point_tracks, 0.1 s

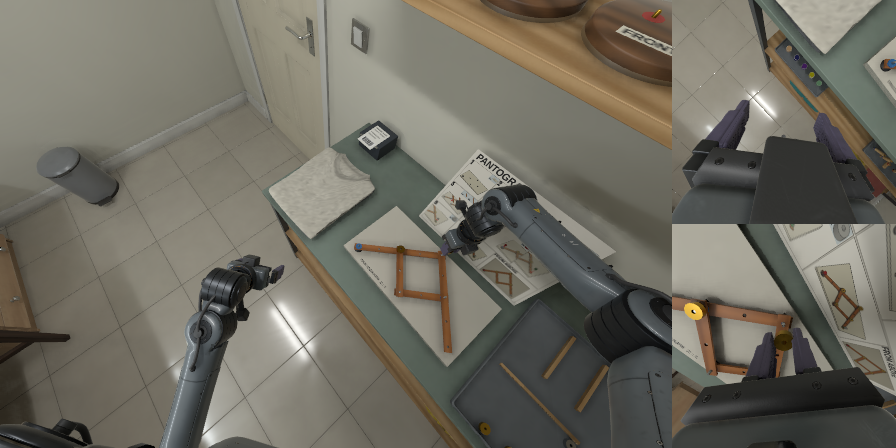R 361 80 803, 0 43 90, 97 -22 10, 26. L -207 121 721, 9 -4 100, 98 21 -8, 94. Base. Camera 860, 0 -43 -90
0: (466.5, 233.4, 0.695)
1: (442.1, 249.9, 0.801)
2: (455.4, 246.6, 0.806)
10: (243.5, 275.9, 0.601)
11: (281.5, 270.0, 0.716)
12: (243.4, 261.2, 0.725)
base: (0.000, 0.000, 0.000)

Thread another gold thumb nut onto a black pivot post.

0: (465.6, 233.8, 0.700)
1: (445.2, 249.4, 0.807)
2: (450.9, 247.5, 0.809)
